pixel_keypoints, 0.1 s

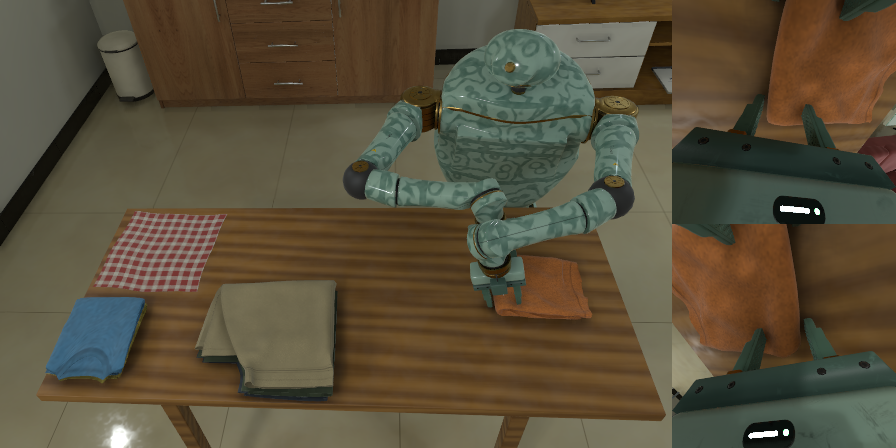R 403 96 1338, 33 74 59, -93 17 31, 54. L 388 175 1261, 34 68 65, 93 -15 -33, 54. Base. Camera 1827, -7 -71 -70

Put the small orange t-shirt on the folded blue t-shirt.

R654506505677556505647563504 L658565505682612505649616505 B500500500
